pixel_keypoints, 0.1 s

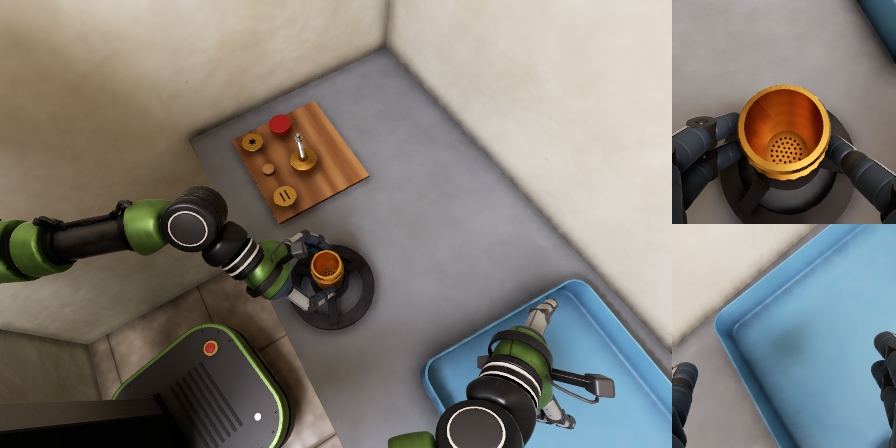R 295 186 502, 71 19 68, -6 98 -21, 126, tips 0 -75 146, 12 74 147, -12 74 147. L -21 80 638, 70 10 71, 19 93 -32, 58, tips 0 37 144, 12 -38 146, -12 -38 146. Base. Camera 1522, -5 -41 -91

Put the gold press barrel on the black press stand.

R683711502711620502718788502 L436596483501599496476540497t500502501i500500500m500501500 B500500500
